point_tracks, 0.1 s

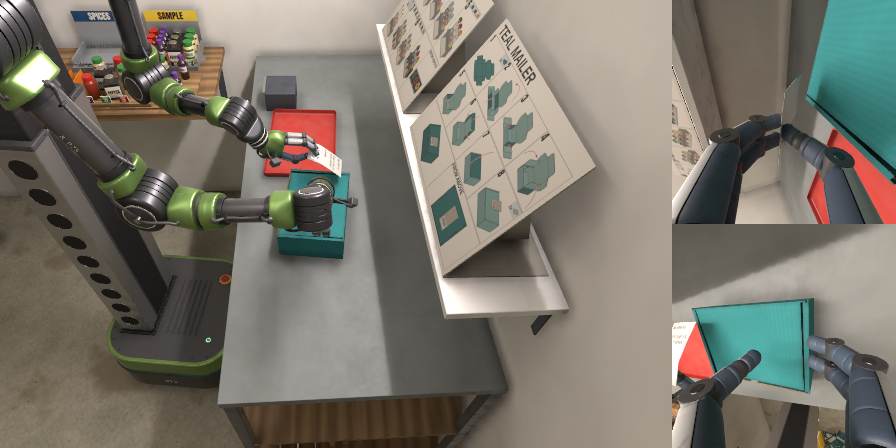R -30 -18 1094, 4 35 94, -7 94 -34, 50, tips 0 -34 145, 12 33 147, -12 33 147. L -67 -201 1230, 92 11 38, -37 58 72, 0, tips 0 4 145, 12 -9 146, -12 -8 146. Base. Camera 1806, 2 -64 -77
0: (319.0, 196.3, 0.982)
1: (323.9, 202.7, 1.106)
2: (321.7, 228.9, 1.083)
3: (0.000, -0.034, 0.145)
4: (0.012, 0.033, 0.147)
5: (-0.012, 0.033, 0.147)
10: (269.5, 143.5, 1.185)
11: (310.0, 153.8, 1.238)
12: (312.4, 148.8, 1.223)
13: (0.000, 0.004, 0.145)
14: (0.012, -0.009, 0.146)
15: (-0.012, -0.008, 0.146)
base: (0.000, 0.000, 0.000)

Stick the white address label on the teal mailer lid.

0: (319.1, 196.3, 0.990)
1: (323.9, 202.7, 1.114)
2: (321.7, 228.7, 1.090)
10: (266.2, 161.0, 1.142)
11: (308.5, 171.1, 1.193)
12: (310.9, 166.2, 1.179)
13: (0.000, -0.004, 0.141)
14: (0.012, -0.001, 0.143)
15: (-0.012, 0.001, 0.142)
